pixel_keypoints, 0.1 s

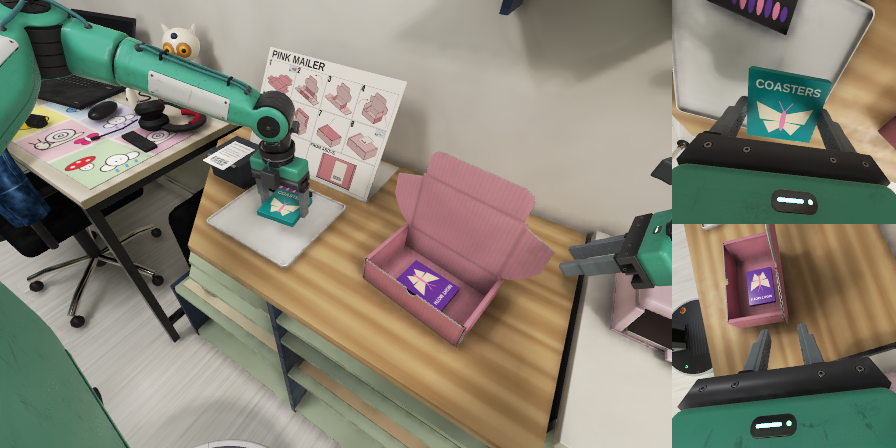R 363 55 514, -48 26 84, 69 -49 54, 36. L -114 -43 753, -1 72 70, 90 30 -30, 89. Base. Camera 575, 1 -72 -70

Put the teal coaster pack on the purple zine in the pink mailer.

R841528500 L466406457489488460450465464 B500500500
